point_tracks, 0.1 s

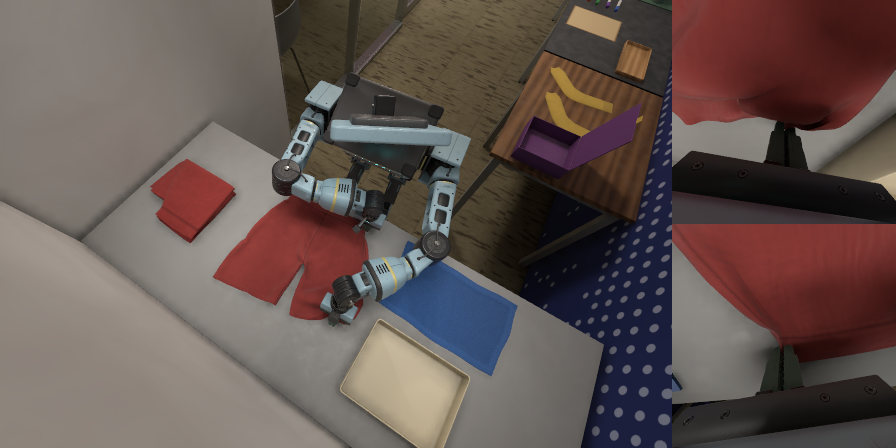R 122 16 1227, -3 42 91, -90 -41 16, 3. L -11 339 1052, -20 68 71, 89 42 -16, 2. Base. Camera 1907, 4 -43 -90
0: (369.3, 213.5, 1.119)
1: (367.9, 228.0, 1.226)
2: (362.7, 225.7, 1.229)
10: (339.0, 304.1, 0.967)
11: (334.7, 322.4, 1.050)
12: (329.0, 319.4, 1.054)
base: (0.000, 0.000, 0.000)

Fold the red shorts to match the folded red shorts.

0: (369.0, 213.8, 1.121)
1: (367.7, 228.2, 1.228)
2: (362.4, 225.8, 1.232)
10: (339.0, 304.4, 0.963)
11: (334.8, 323.4, 1.045)
12: (328.8, 320.2, 1.048)
